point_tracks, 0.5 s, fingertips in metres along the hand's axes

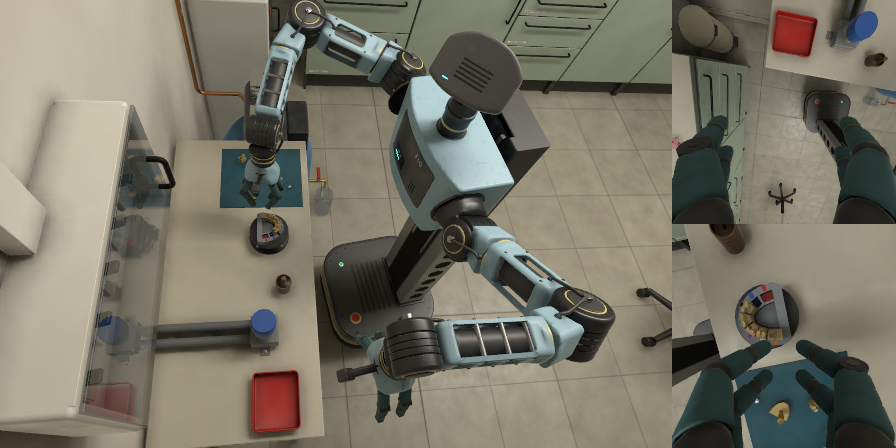R -196 -67 1170, -14 65 74, -99 -15 -5, 24, tips 19 -20 131, 19 20 131, -19 21 131, -19 -21 131. L 77 264 774, -11 46 88, -24 -87 42, 112, tips 19 66 131, 19 -66 131, -19 -66 131, -19 66 131. Base. Camera 1133, 12 -46 -88
0: (261.7, 163.6, 1.081)
1: (269.4, 198.9, 1.171)
2: (252.7, 196.3, 1.169)
3 thumb: (0.019, -0.020, 0.131)
4 index: (0.019, 0.020, 0.131)
5 middle: (-0.019, 0.021, 0.131)
6 ring: (-0.019, -0.021, 0.131)
10: (394.7, 360.8, 0.668)
11: (368.5, 336.4, 0.802)
12: (389.7, 412.9, 0.747)
13 thumb: (0.019, 0.066, 0.131)
14 index: (0.019, -0.066, 0.131)
15 middle: (-0.019, -0.066, 0.131)
16 ring: (-0.019, 0.066, 0.131)
base: (0.000, 0.000, 0.000)

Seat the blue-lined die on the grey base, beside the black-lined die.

0: (247.9, 143.8, 1.147)
1: (260.3, 172.1, 1.251)
2: (245.5, 177.2, 1.238)
3 thumb: (0.019, -0.021, 0.131)
6 ring: (-0.019, -0.020, 0.131)
10: (394.6, 360.8, 0.669)
11: (368.5, 336.5, 0.802)
12: (389.7, 413.0, 0.747)
